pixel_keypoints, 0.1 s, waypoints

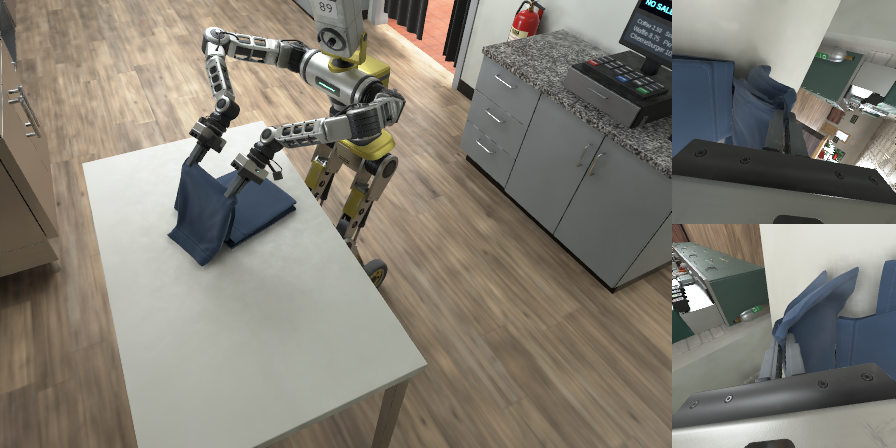R -457 -192 1491, -54 84 -1, 40 26 88, 7. L -314 -87 1396, -62 78 5, -39 -26 -88, 5. Base. Camera 1937, 3 -70 -72

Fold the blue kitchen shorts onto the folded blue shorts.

R380358505357403505363408505 L423404505397451508400453502 B500500500
